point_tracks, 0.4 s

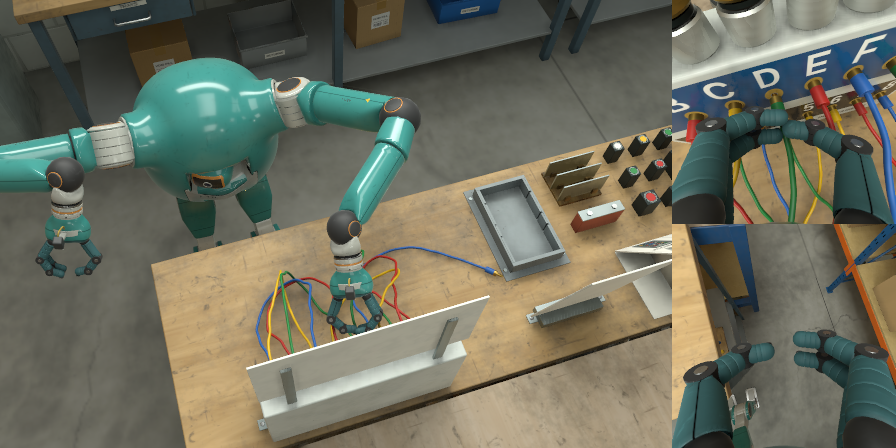R -574 110 1423, -13 89 43, -98 -5 -19, 18, tips 0 -18 129, 12 17 131, -12 17 130. L 46 235 1394, 12 97 19, -99 10 12, 0, tips 0 7 126, 12 -4 127, -12 -8 129. Base. Camera 2390, 0 -50 -87
0: (67.0, 224.5, 1.372)
1: (78.8, 274.4, 1.427)
2: (60.1, 273.6, 1.419)
3: (0.000, -0.018, 0.129)
4: (0.012, 0.017, 0.131)
5: (-0.012, 0.017, 0.130)
10: (349.8, 279.9, 1.370)
11: (351.8, 334.4, 1.395)
12: (361.2, 333.6, 1.393)
13: (0.000, 0.007, 0.126)
14: (0.012, -0.004, 0.127)
15: (-0.012, -0.008, 0.129)
base: (0.000, 0.000, 0.000)

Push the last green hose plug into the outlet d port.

0: (67.0, 224.4, 1.372)
1: (78.9, 274.3, 1.427)
2: (59.9, 273.6, 1.419)
3: (0.000, -0.018, 0.130)
4: (0.012, 0.017, 0.130)
10: (349.3, 279.7, 1.371)
11: (349.8, 334.4, 1.396)
12: (362.3, 333.4, 1.392)
13: (0.000, 0.013, 0.131)
14: (0.012, -0.010, 0.131)
15: (-0.012, -0.011, 0.131)
base: (0.000, 0.000, -0.001)
